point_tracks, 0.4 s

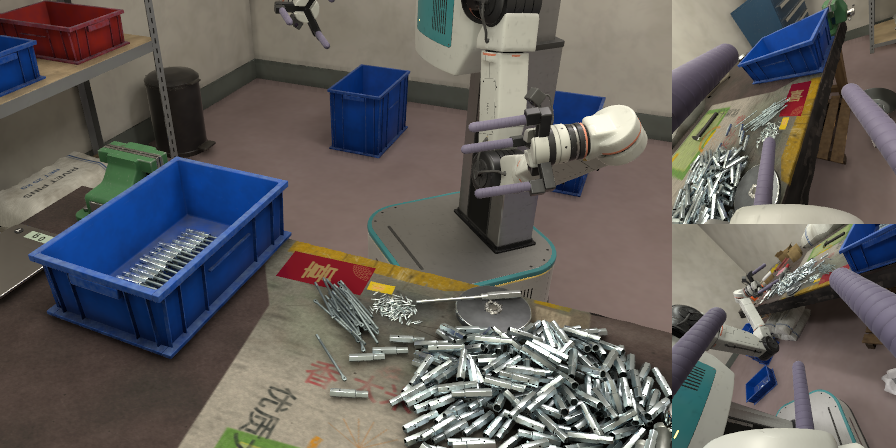R -49 -492 1592, 26 57 -78, -96 6 -28, 116. L 241 -117 1136, -99 14 5, 0 -31 95, 116. Camera 1378, -2 -85 -53
0: (303.5, 5.9, 1.685)
1: (341.4, 21.7, 1.611)
2: (287.4, 20.5, 1.573)
10: (542.9, 145.3, 1.130)
11: (466.1, 148.0, 1.201)
12: (482.0, 164.3, 1.071)

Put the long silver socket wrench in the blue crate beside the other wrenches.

0: (303.8, 5.9, 1.684)
1: (341.7, 21.7, 1.610)
2: (287.7, 20.4, 1.572)
10: (572.9, 176.3, 1.088)
11: (500.0, 196.7, 1.149)
12: (506.1, 205.6, 1.072)
